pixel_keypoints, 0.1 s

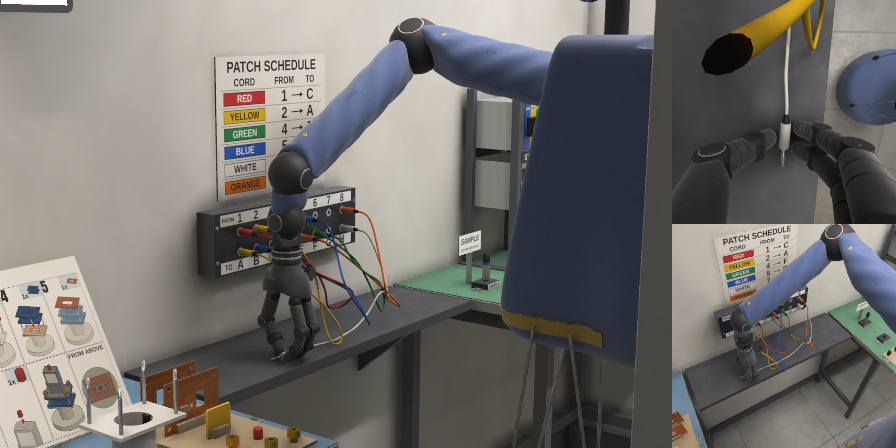R -100 252 2151, -1 98 18, 76 12 -64, 20, tips 0 -22 176, 15 22 178, -15 21 178. Base. Camera 1481, 0 -98 -18

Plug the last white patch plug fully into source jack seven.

R450600500447684497454686503t500505500i500495500m500497500 B500500500
